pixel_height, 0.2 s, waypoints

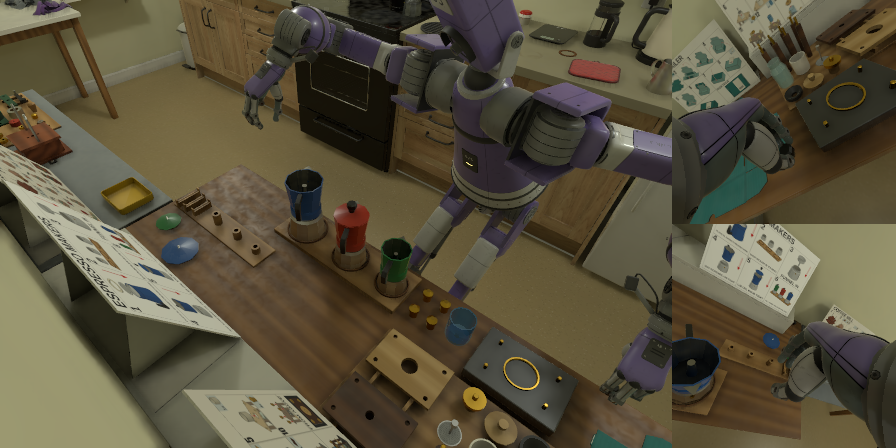R -176 528 927, 0 100 1, -80 1 -59, 34, tips 15 23 124, 23 72 126, 6 72 125, -10 40 66. L 524 752 337, 0 100 0, 65 0 76, 17, tips 14 -30 124, 24 -60 126, 6 -62 125, -10 -40 60. Base. Camera 832, 0 70 72, 100 0 0

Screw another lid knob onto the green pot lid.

R266119305500500500501t499499500i500500500m500500500r500500499 L601374117500494500485t504482495i498511496m500507497r500500498 B500500500
